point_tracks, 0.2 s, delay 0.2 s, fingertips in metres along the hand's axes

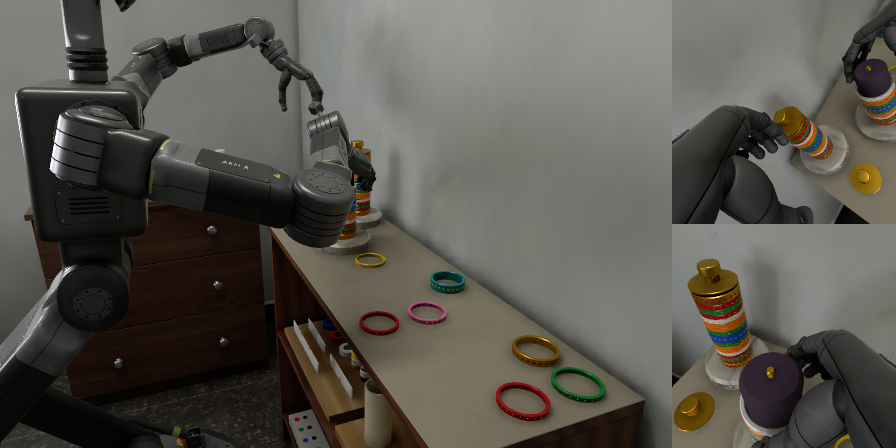R 19 -103 1198, -27 59 76, 88 -16 44, 85, tips 15 -3 125, 21 96 126, 4 97 126, -13 95 122, -27 96 107. L -101 -320 1330, 1 94 33, -98 -5 18, 67, tips 15 -6 124, 21 -88 125, 4 -88 125, -13 -88 121, -27 -90 108. Base. Camera 475, -1 -94 -34
0: (357.4, 146.6, 1.107)
1: (323.6, 184.0, 1.175)
2: (361.2, 178.6, 1.221)
3 thumb: (0.015, -0.003, 0.125)
4 index: (0.021, 0.096, 0.126)
5 middle: (0.004, 0.097, 0.126)
6 ring: (-0.013, 0.095, 0.122)
7 little: (-0.027, 0.096, 0.107)
10: (296.4, 59.4, 1.290)
11: (282.7, 105.7, 1.338)
12: (313.6, 105.9, 1.322)
13 thumb: (0.015, -0.006, 0.124)
14 index: (0.021, -0.088, 0.125)
15 middle: (0.004, -0.088, 0.125)
16 ring: (-0.013, -0.088, 0.121)
17 little: (-0.027, -0.090, 0.108)
base: (0.000, 0.000, 0.000)

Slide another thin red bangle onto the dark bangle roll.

0: (358.3, 145.2, 1.102)
1: (324.2, 183.7, 1.169)
2: (363.1, 177.9, 1.216)
3 thumb: (0.015, -0.005, 0.125)
4 index: (0.021, 0.098, 0.125)
5 middle: (0.004, 0.099, 0.125)
6 ring: (-0.013, 0.099, 0.122)
7 little: (-0.028, 0.099, 0.105)
14 index: (0.022, -0.088, 0.125)
